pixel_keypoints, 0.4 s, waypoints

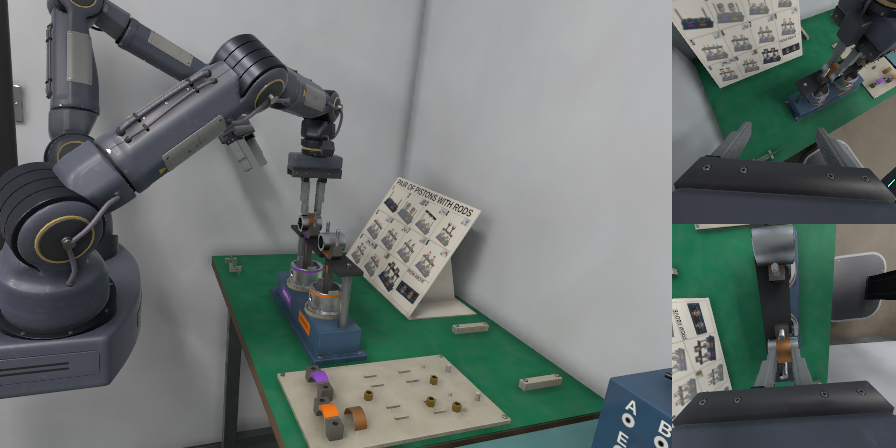R -55 -34 1091, -10 96 25, -93 0 -38, 20. L -202 -150 1221, 48 87 11, -21 23 -95, 92. Base. Camera 484, 10 -96 -25

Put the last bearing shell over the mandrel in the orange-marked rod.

R479394498486475501464475497 L394344500410412500426405500
